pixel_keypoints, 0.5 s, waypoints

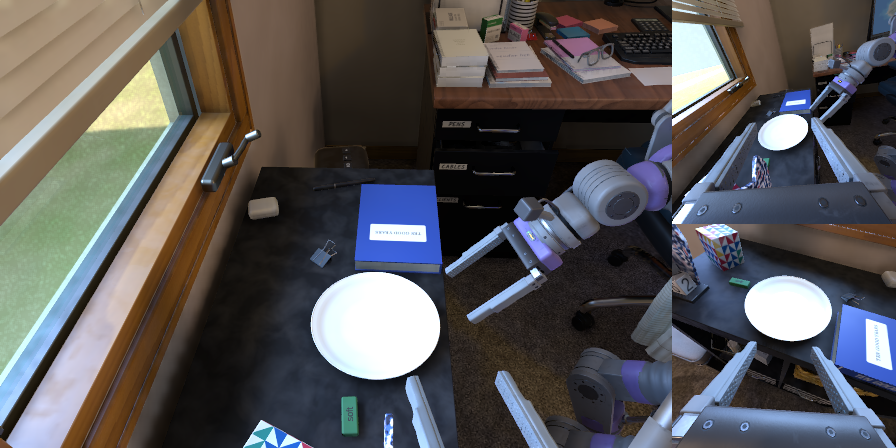R 196 103 717, -70 61 38, -19 -66 72, 80. L 120 157 450, -13 -48 87, 99 -1 14, 80. Camera 632, -5 -73 -68

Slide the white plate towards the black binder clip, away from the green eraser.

R692538501639648503613571502 L682896500
